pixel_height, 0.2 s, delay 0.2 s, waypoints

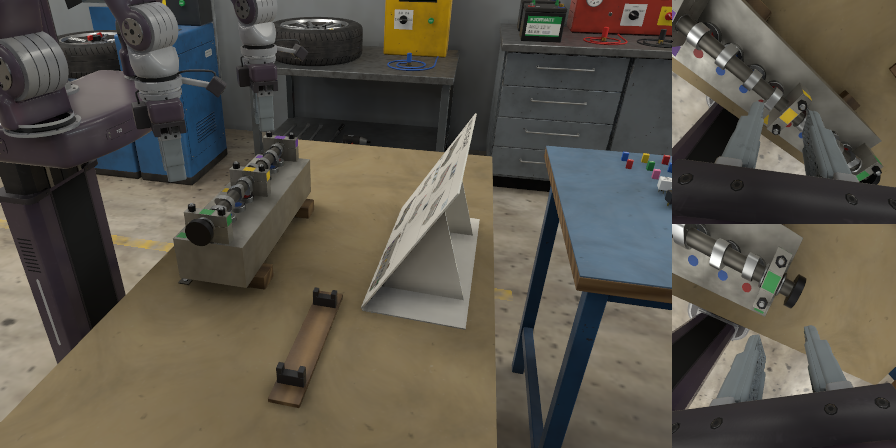R -272 353 817, 1 100 1, 40 0 -92, 40. L -151 354 1065, 0 100 0, 31 0 -95, 40. Base. Camera 627, 0 49 87, 100 0 0

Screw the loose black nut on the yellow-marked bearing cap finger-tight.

R172164282499501501500 L264116281501500500500 B499500500
